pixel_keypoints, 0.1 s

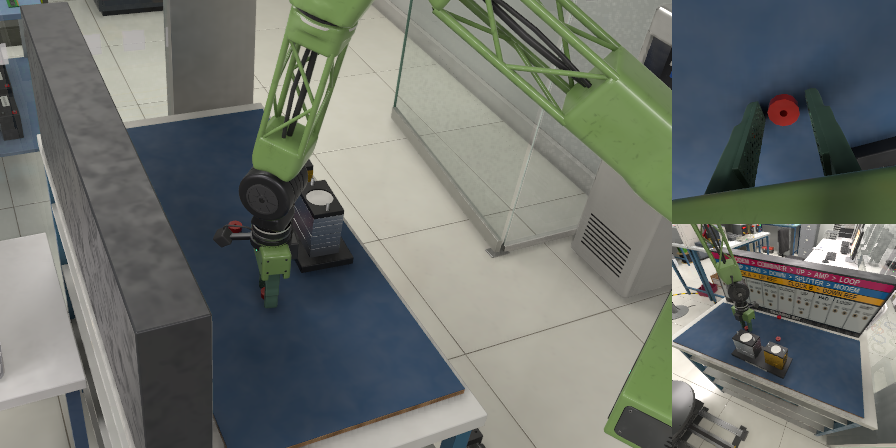R -120 128 1379, -9 78 62, -24 -62 75, 40. Base. Camera 973, 9 -78 -62

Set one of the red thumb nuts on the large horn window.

R435529500433612511431600489 B500500500
